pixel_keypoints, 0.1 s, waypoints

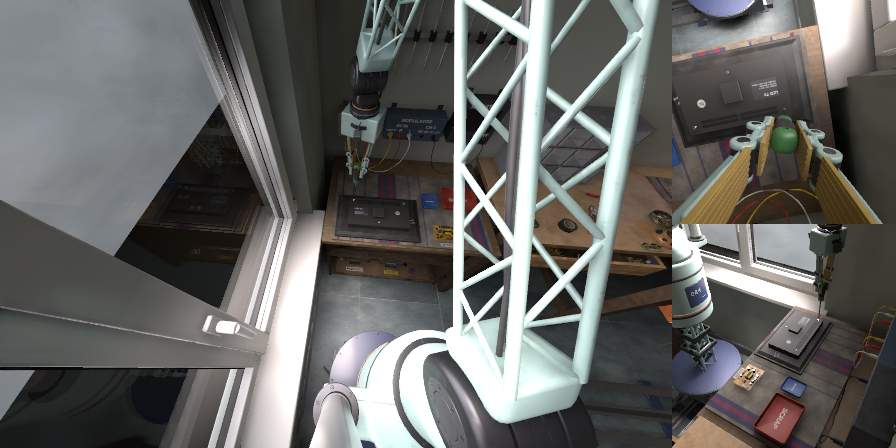R 85 -215 880, -1 54 84, -91 -36 22, 30. Camera 882, 0 -54 -84

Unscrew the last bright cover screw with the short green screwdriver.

R524375486522416489519412487
